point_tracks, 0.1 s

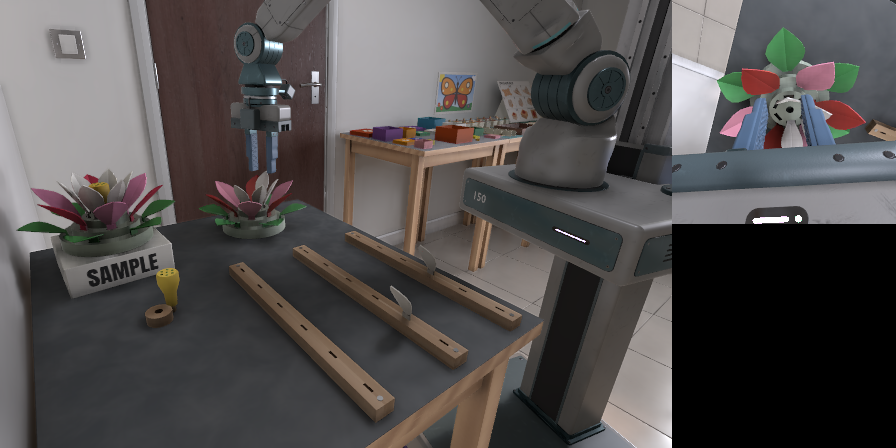R -151 -119 784, -4 94 34, 91 17 -38, 33. Base. Camera 1080, 2 -93 -37
0: (259.5, 103.4, 0.742)
1: (250.7, 163.3, 0.794)
2: (272.3, 166.3, 0.774)
base: (0.000, 0.000, 0.000)

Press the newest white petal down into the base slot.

0: (253.9, 99.2, 0.747)
1: (246.9, 158.8, 0.801)
2: (268.2, 161.5, 0.781)
